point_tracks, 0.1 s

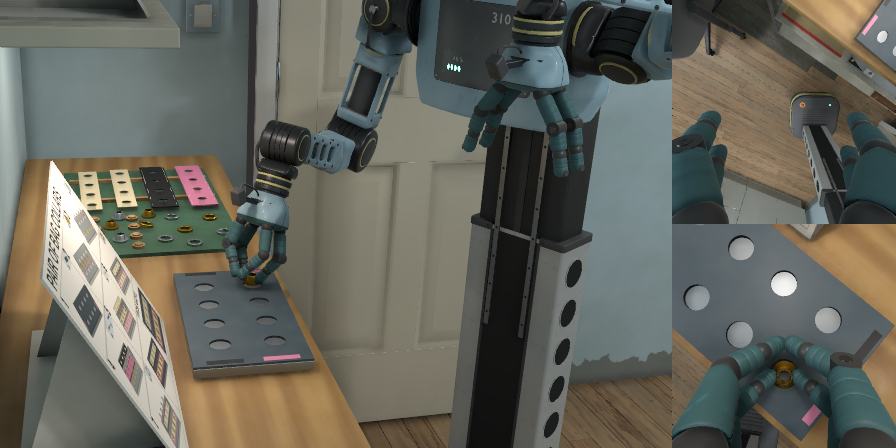R -146 78 1491, -29 96 -3, -82 -23 53, 0, tips 19 -6 130, 19 7 130, -19 15 131, -19 -15 131. L 230 -90 1122, -5 94 34, -72 -27 64, 112, tips 19 66 131, 19 -66 131, -19 -66 131, -19 66 131. Base. Camera 1494, 5 -94 -34
0: (267.0, 200.5, 1.494)
1: (250.6, 272.0, 1.486)
2: (241.3, 268.8, 1.496)
3: (0.019, -0.006, 0.130)
4: (0.019, 0.007, 0.130)
5: (-0.019, 0.015, 0.131)
6: (-0.019, -0.015, 0.131)
10: (533.4, 52.7, 1.082)
11: (477.6, 138.7, 1.165)
12: (568.2, 162.2, 1.080)
13: (0.019, 0.066, 0.131)
14: (0.019, -0.066, 0.131)
15: (-0.019, -0.066, 0.131)
16: (-0.019, 0.066, 0.131)
base: (0.000, 0.000, 0.000)

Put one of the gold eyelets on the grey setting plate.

0: (267.0, 204.4, 1.497)
1: (250.6, 275.8, 1.488)
2: (241.2, 272.6, 1.499)
3: (0.019, -0.005, 0.130)
4: (0.019, 0.004, 0.129)
5: (-0.019, 0.010, 0.129)
6: (-0.019, -0.010, 0.129)
10: (533.5, 52.7, 1.082)
11: (477.7, 138.8, 1.165)
12: (568.4, 162.2, 1.080)
